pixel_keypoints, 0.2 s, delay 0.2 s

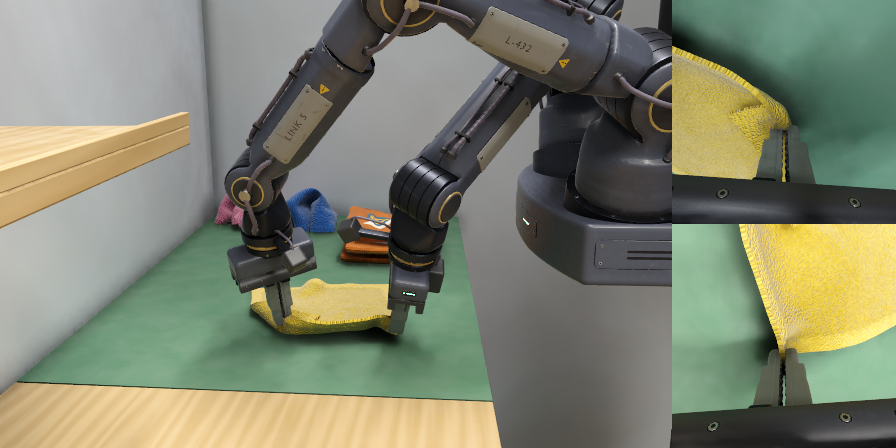R 86 138 1000, -11 79 61, 10 -60 80, 3. L -78 130 1022, 10 85 52, -91 29 -29, 3. Base. Camera 1192, -2 -97 -25

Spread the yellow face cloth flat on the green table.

R573549495559664485560629505 L432532498428642495459627502 B500500500
